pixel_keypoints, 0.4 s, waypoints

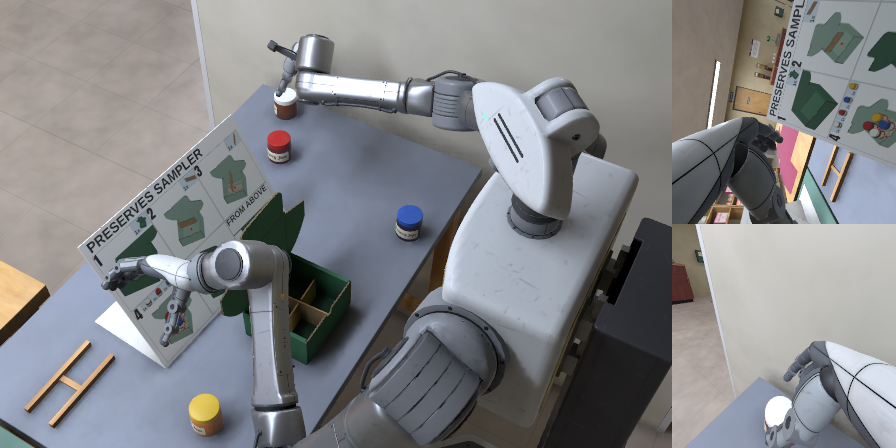R -125 -347 1936, -46 49 74, 24 -74 63, 46, tips 12 8 134, 16 94 136, 7 47 80, -11 43 71. L -324 146 1358, -55 76 34, 70 65 -30, 104, tips 8 16 130, 25 -119 131, 6 -119 132, -11 -120 128. Base. Camera 1354, 0 -66 -76

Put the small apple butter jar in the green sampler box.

R471235506445297505455270507t500500500i500500500m500500500r500500501 L341549499331666499284592499t500499500i500499500 B500500501
